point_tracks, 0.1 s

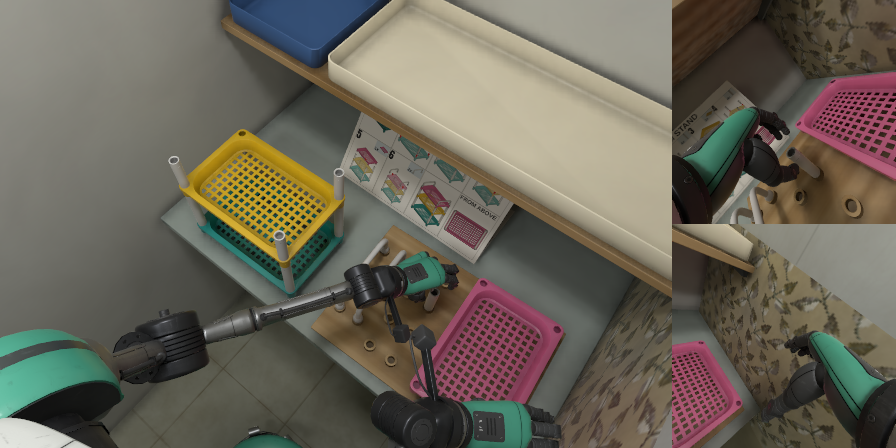R 243 283 727, 34 39 86, 94 -7 -34, 96, tips 15 -12 123, 21 106 124, 4 106 125, -13 107 122, -28 104 102. L 205 136 1047, 32 35 88, -85 51 11, 48, tips 15 -16 124, 24 -79 126, 7 -78 125, -10 -40 66, -21 -39 60. Camera 1094, 0 -50 -87
0: (499.0, 414.8, 0.624)
1: (463.1, 417.7, 0.747)
2: (548.0, 422.6, 0.707)
3: (0.015, -0.012, 0.123)
4: (0.021, 0.106, 0.124)
5: (0.004, 0.106, 0.125)
6: (-0.013, 0.107, 0.122)
7: (-0.028, 0.104, 0.102)
10: (424.5, 273.9, 0.941)
11: (419.8, 297.0, 1.051)
12: (448.5, 280.8, 1.043)
13: (0.015, -0.016, 0.124)
14: (0.024, -0.079, 0.126)
15: (0.007, -0.078, 0.125)
16: (-0.010, -0.040, 0.066)
17: (-0.021, -0.039, 0.060)

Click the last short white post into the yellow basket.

0: (502.9, 415.3, 0.624)
1: (466.4, 418.0, 0.747)
2: (551.6, 423.2, 0.707)
10: (425.2, 275.4, 0.948)
11: (421.7, 297.4, 1.057)
12: (447.4, 282.9, 1.050)
13: (0.015, -0.021, 0.124)
14: (0.024, -0.073, 0.126)
15: (0.007, -0.073, 0.125)
